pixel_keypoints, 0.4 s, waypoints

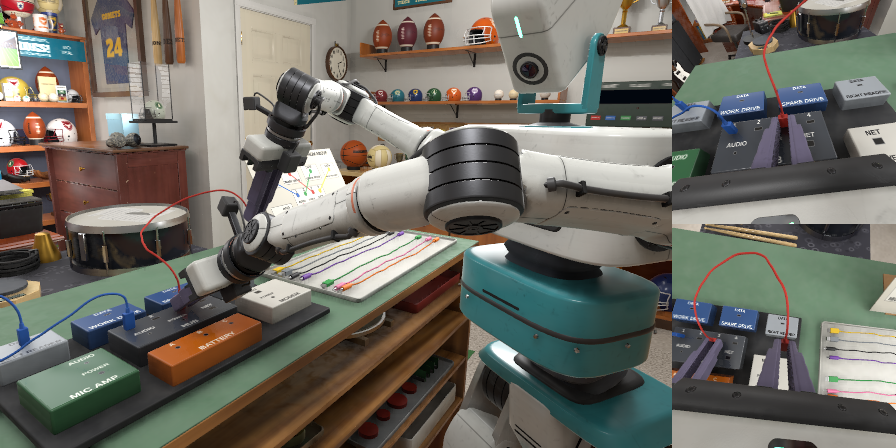R -160 -19 884, -38 80 47, 59 -18 79, 12. L -261 131 776, -67 43 61, 59 -19 78, 15. Base. Camera 380, 1 -97 -23

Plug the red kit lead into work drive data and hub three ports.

R436405500413486505421483495 L383573501360605505337618494 B500500500
